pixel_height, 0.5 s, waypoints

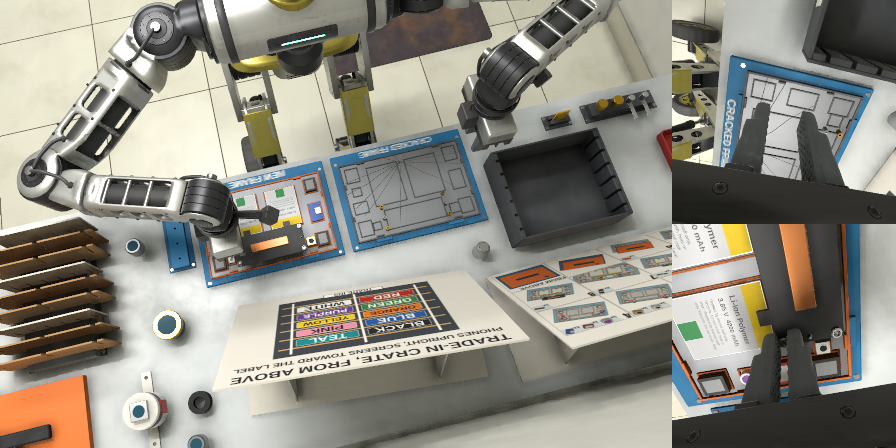R -207 965 265, 0 100 0, 26 0 -96, 8. L 225 878 426, 0 100 0, 24 0 -97, 25. Base. Camera 989, -2 96 29, 100 2 0

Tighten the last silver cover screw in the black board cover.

R233239025500500500516 L474136111500500500500 B500500500
